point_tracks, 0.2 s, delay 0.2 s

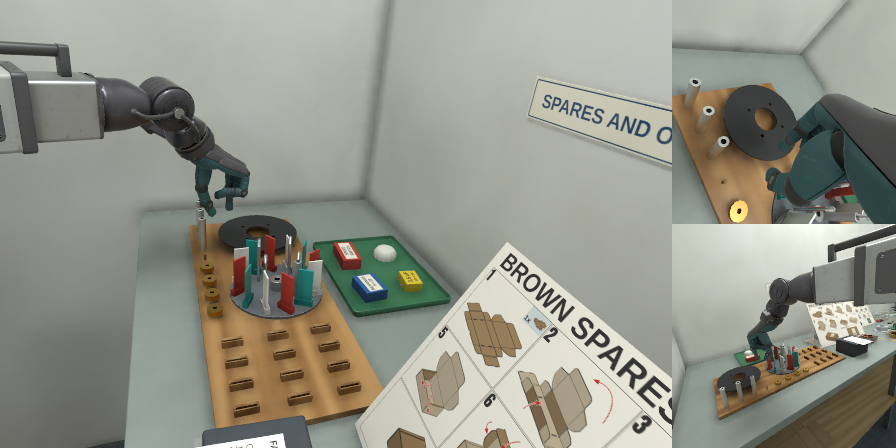R -217 -33 845, -10 91 41, 64 -26 72, 8, tips 15 28 122, 15 67 123, 6 36 86, -8 31 78, -18 32 70. Base. Camera 1335, 9 -90 -43
0: (219.6, 143.4, 0.796)
1: (213.5, 207.5, 0.835)
2: (225.9, 204.1, 0.855)
3: (0.015, 0.028, 0.122)
4: (0.015, 0.067, 0.123)
5: (0.006, 0.036, 0.086)
6: (-0.008, 0.031, 0.078)
7: (-0.018, 0.032, 0.070)
base: (0.000, 0.000, 0.000)

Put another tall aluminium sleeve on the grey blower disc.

0: (198.9, 146.0, 0.832)
1: (193.7, 207.2, 0.871)
2: (205.9, 204.0, 0.892)
4: (0.016, 0.068, 0.122)
6: (-0.009, 0.031, 0.077)
7: (-0.018, 0.033, 0.070)
